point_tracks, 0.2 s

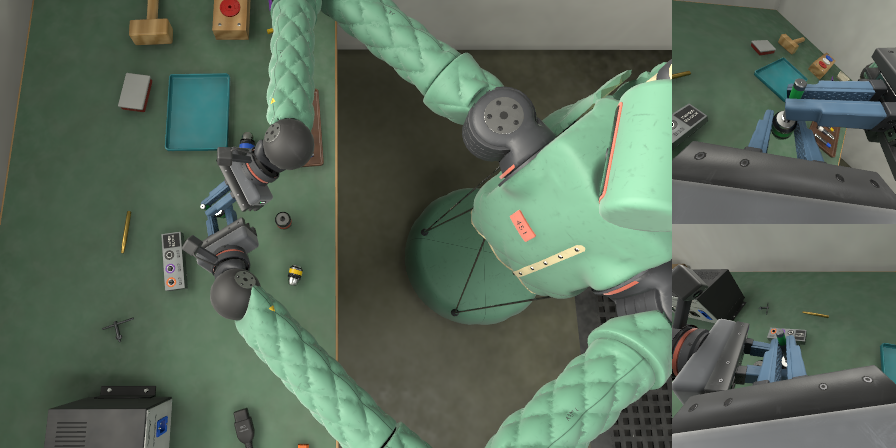R -240 -34 896, -76 50 41, -47 -86 18, 9. L -234 -27 941, -30 -72 63, 85 -49 -16, 29. Camera 1079, 1 -21 -98
0: (253.0, 171.2, 0.847)
1: (213.0, 211.7, 0.893)
2: (206.7, 198.9, 0.899)
10: (227.7, 254.6, 0.865)
11: (228.8, 203.2, 0.937)
12: (208.8, 215.5, 0.945)

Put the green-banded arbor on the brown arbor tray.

0: (249.3, 165.6, 0.845)
1: (211.3, 208.9, 0.890)
2: (206.1, 200.3, 0.894)
10: (226.3, 255.6, 0.867)
11: (223.5, 207.1, 0.940)
12: (215.2, 211.7, 0.943)
